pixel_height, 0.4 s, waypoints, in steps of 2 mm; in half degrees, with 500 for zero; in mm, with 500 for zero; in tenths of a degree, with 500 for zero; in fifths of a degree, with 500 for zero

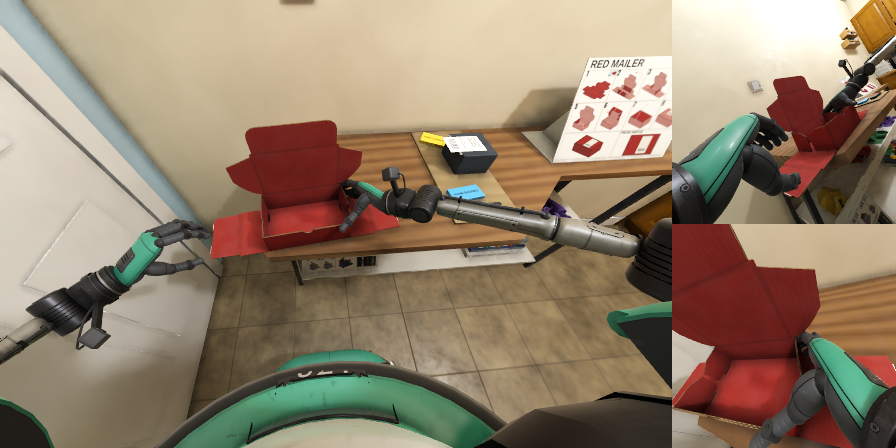R 8 456 379, -81 57 -14, -11 9 99, 96, tips 24 -33 111, 21 126 110, 5 125 113, -13 121 113, -29 116 93. L -299 437 248, 61 61 50, -32 77 -55, 52, tips 15 -13 124, 21 -80 126, 4 -80 126, -13 -80 122, -27 -82 109. Base. Head -6 49. Camera 1327, 1 81 59, 100 -1 0

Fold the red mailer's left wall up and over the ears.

R337209432501501500500t492506503i500498502m499498502r500499501 L184273424522520503501t500500500i500500500m500500500r500500500l500500500 B500500500 E503499
